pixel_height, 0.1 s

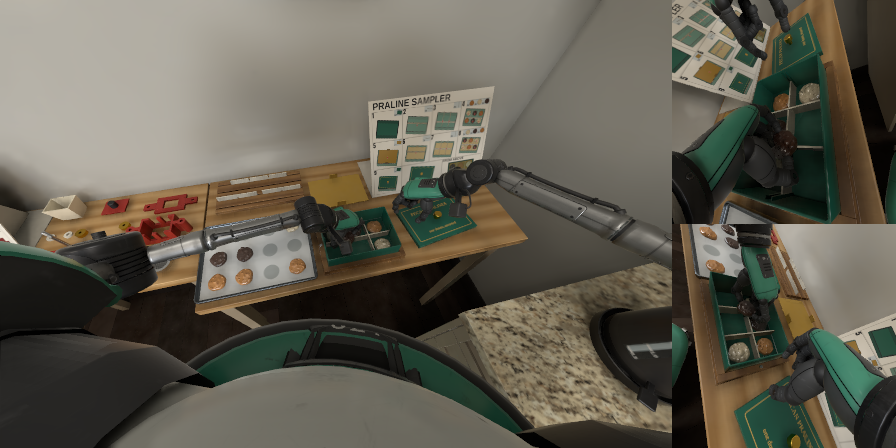R 199 503 373, 0 100 -1, -86 0 52, 31, tips 15 15 125, 15 78 126, 7 43 74, -10 40 66, -22 39 59. L 31 582 340, 0 100 0, -77 0 -64, 25, tips 16 -19 106, 17 -75 108, 6 -44 66, -10 -41 59, -22 -40 54. Base. Head 8 56. Camera 610, 0 83 56, 100 0 0

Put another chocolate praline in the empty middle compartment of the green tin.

R406213107500500500501t500498500i500502500m500500500r500500500l500500500 L345238028500500500496t500498499i500503500m500500500r500500500l500500500 B500500500
